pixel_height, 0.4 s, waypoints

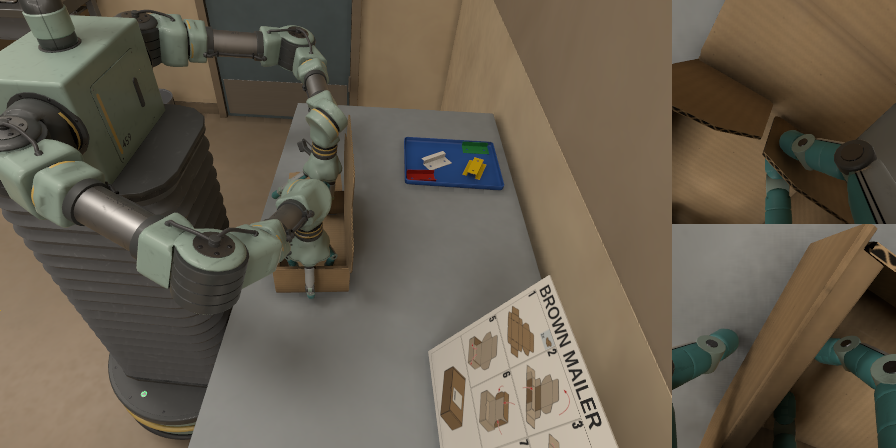R -55 779 592, 0 100 0, -2 0 100, 57, tips 0 -45 146, 27 17 147, -27 16 147. L -40 749 820, -9 100 -1, 39 4 92, 70, tips 0 5 145, 99 -59 124, -3 -8 146. Base. Camera 802, 0 72 70, 100 0 0

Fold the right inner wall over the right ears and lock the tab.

R311277022501500500479t500500500i494495500m507495500 L319200049500500498497t500486491i496501504m508511494
